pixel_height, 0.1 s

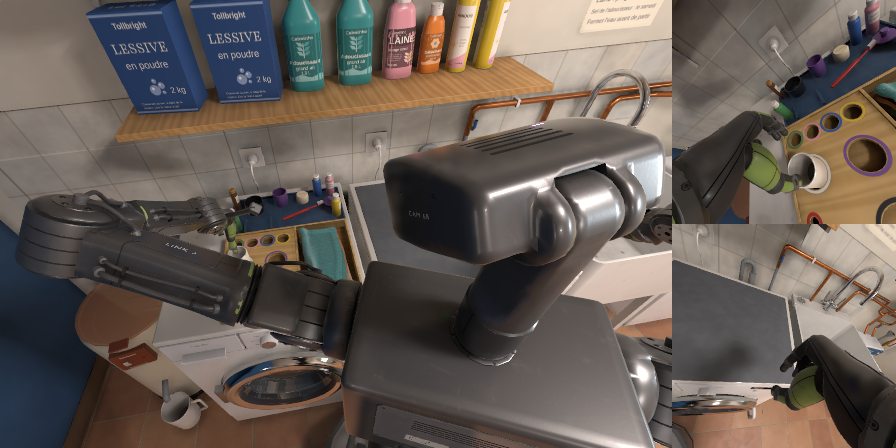R 526 574 470, -17 98 5, 25 -1 97, 13, tips 15 27 125, 15 67 126, 6 44 74, -9 40 66, -21 39 60. L -323 657 592, -2 100 0, 30 1 -96, 65, tips 15 -8 125, 24 -87 126, 6 -88 125, -10 -40 65, -21 -39 59. Base. Camera 788, -3 72 70, 100 5 0

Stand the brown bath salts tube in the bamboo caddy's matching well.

R575243213500500500499t500500500i500500500m500500500r500500500l501500499 L232231135500500503493t500496500i500503500m500503500r500500500l501500500 B500500500
